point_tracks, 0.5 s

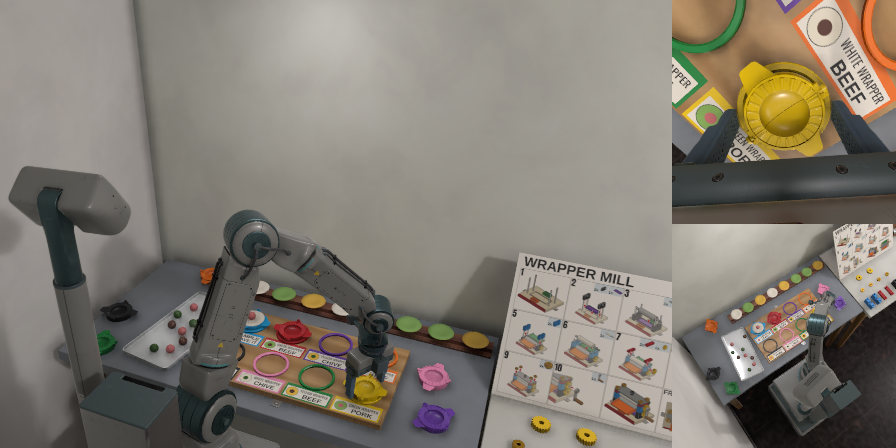R 72 392 1477, -9 84 53, 79 -26 55, 88. Base. Camera 1071, 3 -89 -46
0: (370.5, 347.3, 1.413)
1: (347.2, 392.5, 1.447)
2: (381.0, 374.5, 1.507)
base: (0.000, 0.000, 0.000)

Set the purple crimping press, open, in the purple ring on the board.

0: (393.8, 337.7, 1.377)
1: (373.0, 388.0, 1.400)
2: (400.5, 365.4, 1.473)
